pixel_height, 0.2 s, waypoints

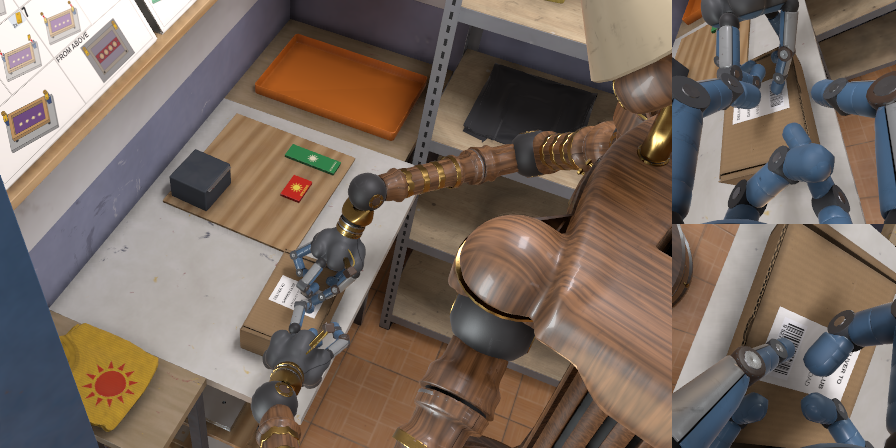R 60 1459 1028, -33 86 -38, -75 0 66, 14, tips 0 1 178, 34 0 132, 0 35 133, -34 0 133. L 47 1379 893, 23 46 86, 96 -26 -12, 2, tips 0 47 179, 42 0 179, 0 26 114, -12 0 179. Base. Camera 1555, 5 76 65, 100 -7 0

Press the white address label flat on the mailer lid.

R307290106500502500502t500499501i500500500m500500500r500500500 L310328177500501500499t500500500i500500500m500500500r499501501 B500500500
